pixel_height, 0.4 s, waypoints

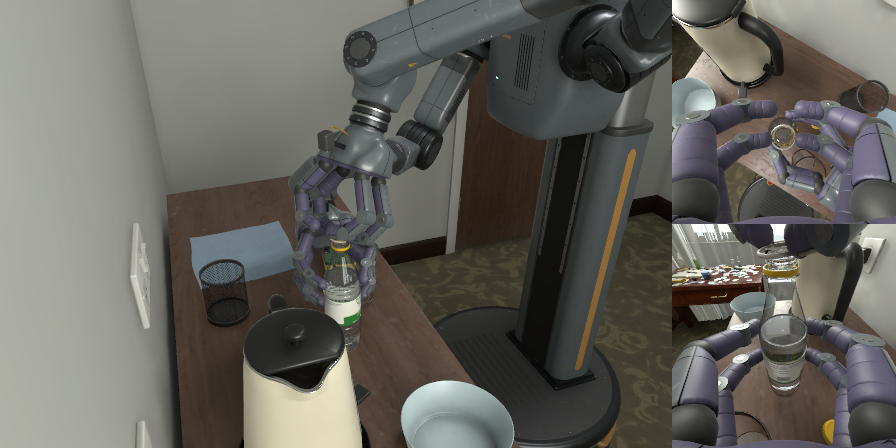R -8 524 723, 19 30 -94, -98 0 -20, 51, tips 22 -35 175, 22 35 176, -22 36 176, -22 -37 176. L -23 420 702, -34 87 -37, -73 0 68, 17, tips 22 20 154, 22 -17 153, -22 -23 155, -22 24 155. Camera 640, -2 49 87, 100 3 0

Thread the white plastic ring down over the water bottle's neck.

R340286116500500500485t500507498i500489497m500488497r500511498 L329241216500500500499t500500500i500500500m500507497r500493497
